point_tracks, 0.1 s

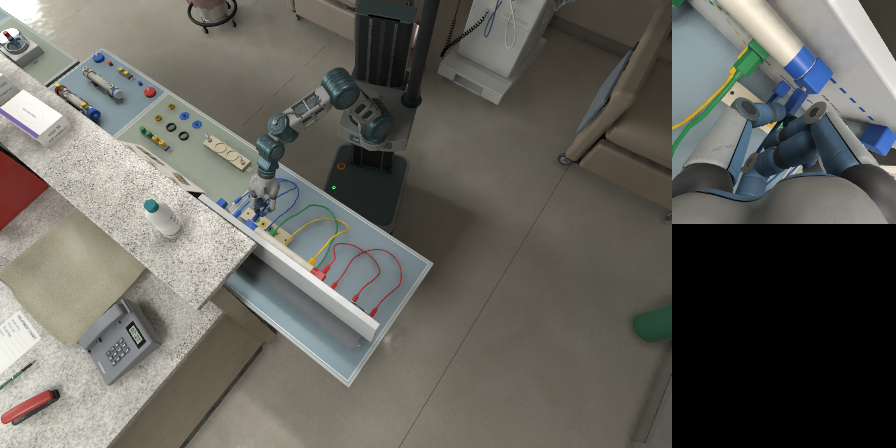R -272 -46 1403, -24 75 62, -80 -52 32, 2, tips 0 -10 158, -16 0 125, 0 11 158, 23 0 95. Base. Camera 2247, -3 -41 -91
0: (263.6, 183.0, 1.329)
1: (261.5, 211.7, 1.400)
2: (257.0, 208.6, 1.407)
3: (0.000, -0.010, 0.158)
4: (-0.016, 0.000, 0.125)
5: (0.000, 0.011, 0.158)
6: (0.023, 0.000, 0.095)
base: (0.000, 0.000, 0.000)

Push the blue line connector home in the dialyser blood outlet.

0: (263.4, 183.0, 1.329)
1: (261.1, 211.6, 1.400)
2: (257.0, 208.8, 1.406)
3: (0.000, 0.006, 0.147)
4: (-0.020, 0.000, 0.121)
5: (0.000, -0.008, 0.147)
6: (0.023, 0.000, 0.099)
